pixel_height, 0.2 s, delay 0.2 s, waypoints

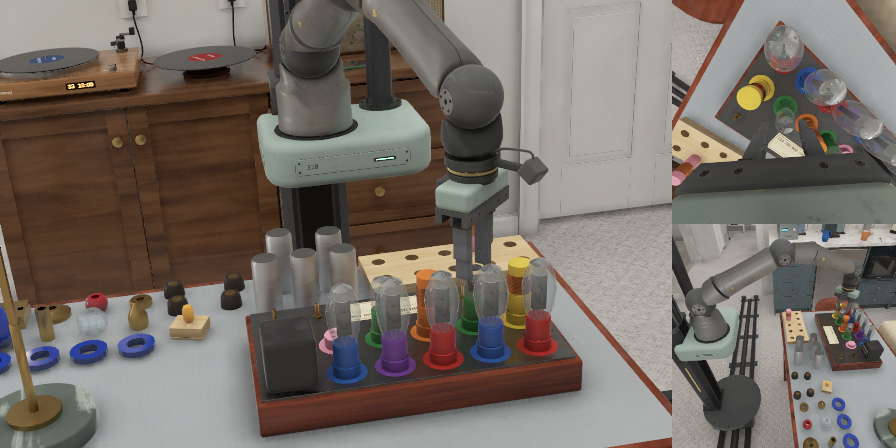R 145 532 1085, 0 100 0, -59 0 -81, 41. Base. Camera 675, -3 39 92, 100 7 0

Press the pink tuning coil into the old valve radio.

R473206196500500501500 B500501500
